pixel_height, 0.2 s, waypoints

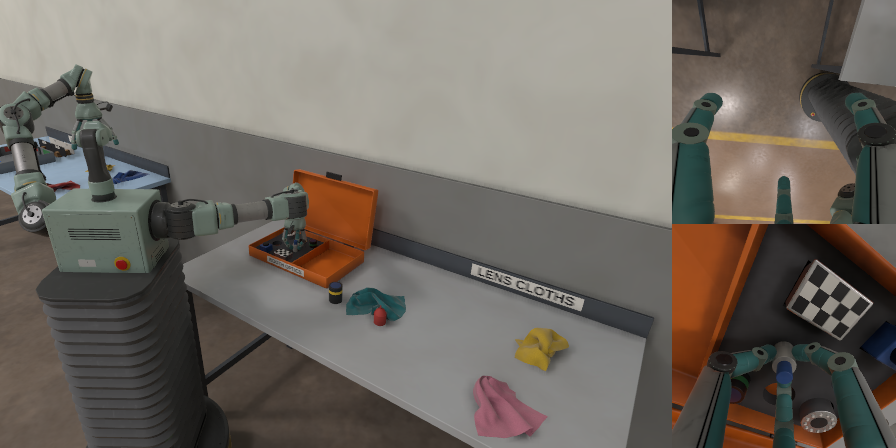R -165 915 1695, -1 100 0, -80 -1 60, 20, tips 0 -18 146, 16 10 146, -15 9 146. L -932 471 1711, 0 100 0, 100 0 -1, 142, tips 0 82 147, 71 -41 147, -71 -41 147. Base. Camera 966, 0 43 90, 100 -1 0

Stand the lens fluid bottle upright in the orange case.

R295245048500500499505t500497500i503501500m497502500 L094141494 B500500500
